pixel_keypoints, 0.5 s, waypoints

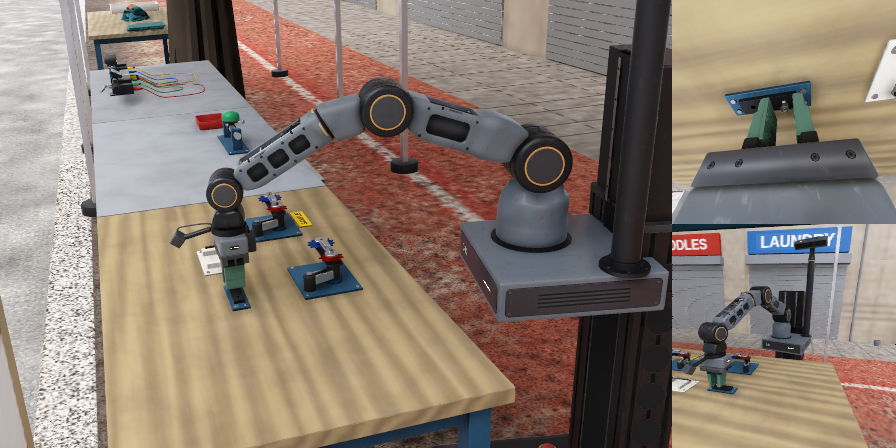R -204 109 1530, 3 93 37, -30 -34 89, 24. Base. Camera 698, -4 -93 -37

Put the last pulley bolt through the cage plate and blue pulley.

R392497500399582507397577493 B500500500
